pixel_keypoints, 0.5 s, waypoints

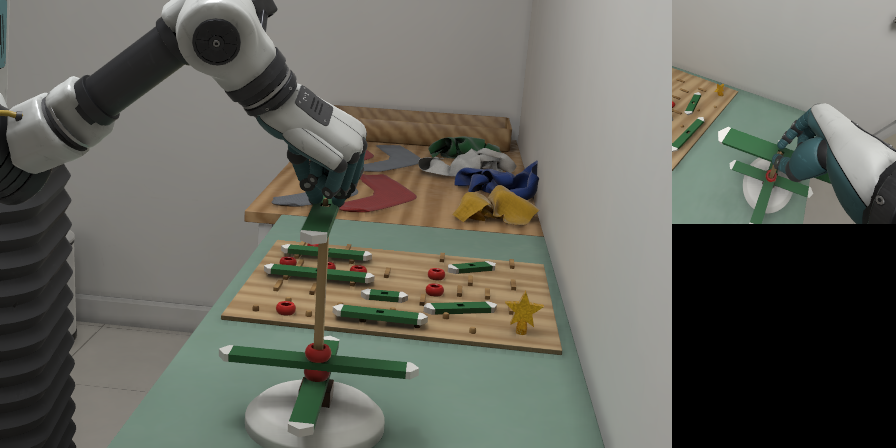R -9 -32 1004, -2 75 66, 99 13 -11, 2, tips 15 34 124, 16 58 125, 7 45 63, -10 43 57, -22 41 52. Base. Camera 513, 5 -96 -27

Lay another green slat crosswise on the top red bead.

R492346506482481506498485506t501507498i501494498m500500500r500500500l500500499 B500500500
